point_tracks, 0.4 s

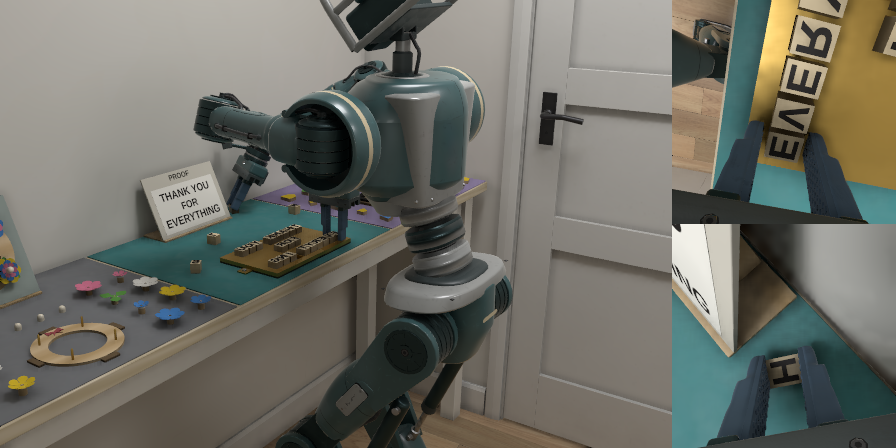R -266 -53 2027, -45 89 7, -43 -28 86, 23. L -4 21 1802, 0 95 31, -82 -18 54, 32. Base. Camera 609, 0 -95 -31
0: (253.0, 161.0, 2.019)
1: (235.3, 204.6, 2.009)
2: (230.2, 200.3, 2.046)
10: (333.4, 181.9, 1.764)
11: (324.2, 230.1, 1.815)
12: (342.6, 234.3, 1.788)
base: (0.000, 0.000, 0.000)

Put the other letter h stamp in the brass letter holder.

0: (253.1, 148.0, 2.009)
1: (235.6, 191.6, 2.000)
2: (230.8, 188.6, 2.028)
10: (333.2, 175.2, 1.758)
11: (323.2, 223.5, 1.811)
12: (343.2, 228.0, 1.781)
